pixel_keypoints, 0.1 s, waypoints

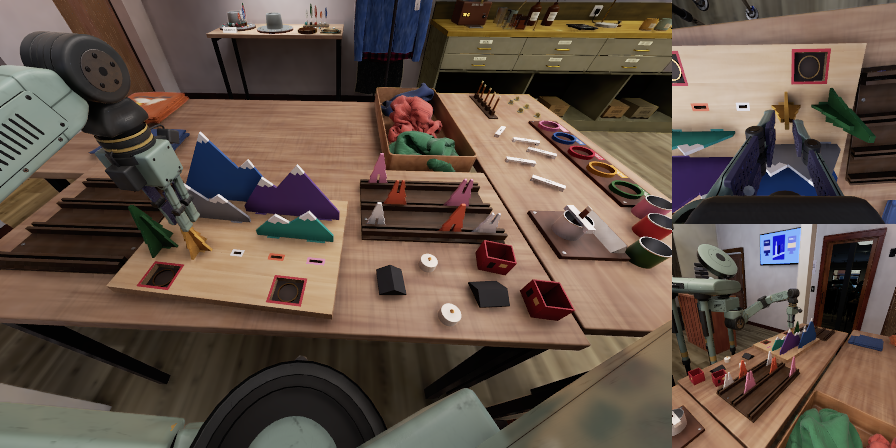R -299 -15 465, 0 68 73, -99 -10 10, 22. Base. Camera 1308, 0 -68 -73

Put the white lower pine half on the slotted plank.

R352379459391472461372464473 B500500500
